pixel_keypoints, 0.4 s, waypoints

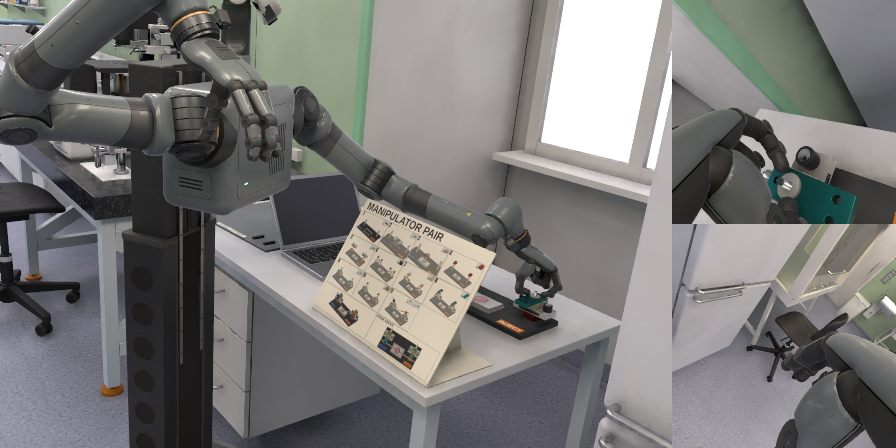R -134 -112 911, -7 95 31, 81 23 -53, 96, tips 17 -13 122, 29 106 123, 6 107 125, -18 107 121. L 486 176 1646, -7 95 31, -100 -6 -6, 14, tips 18 -25 108, 26 -65 109, 6 -45 63, -14 -43 57. Base. Camera 715, 7 -95 -31

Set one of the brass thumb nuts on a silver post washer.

R403239500t500500500i500500500m500500500r500500500 L705537499689605500704606500t499502500i501495500m500501510r500502508 B500500500
